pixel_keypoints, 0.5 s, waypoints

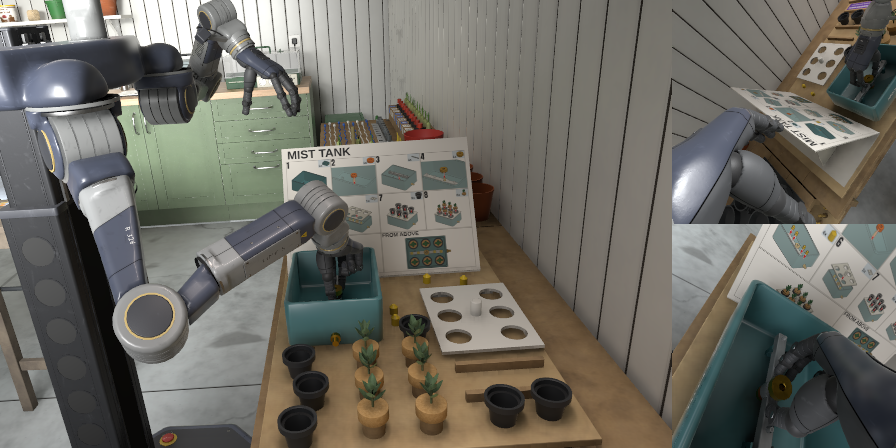R -3 125 1029, 7 93 36, 20 -37 91, 33, tips 15 23 124, 24 71 125, 7 71 125, -10 41 62, -22 40 58. L -154 -257 1220, 6 93 36, -91 -9 40, 96, tips 15 12 123, 21 -106 124, 4 -106 125, -13 -107 122, -28 -104 102. Base. Camera 560, -6 -93 -37

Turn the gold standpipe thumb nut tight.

R493508500505601508491589493t500504500i500495500m500495500r500499504l501499501 L426247501410329501454330501 B500500500
